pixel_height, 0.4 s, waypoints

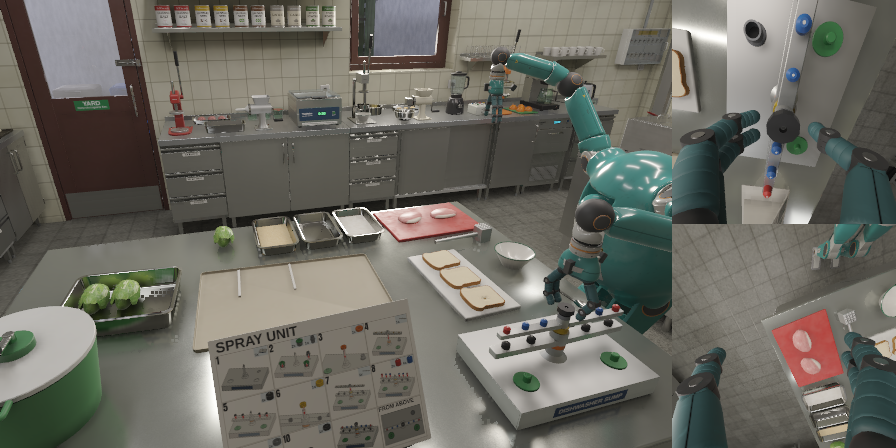R 656 370 1809, 0 100 0, -4 0 -100, 126, tips 0 -75 146, 12 74 147, -12 74 147. L 542 608 809, 0 100 1, 40 1 -92, 53, tips 0 36 145, 12 -34 146, -12 -34 146. Base. Camera 812, 0 44 90, 100 0 0

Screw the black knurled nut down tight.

R490115442 L568271277500500500537t500519500i500481500m500481500
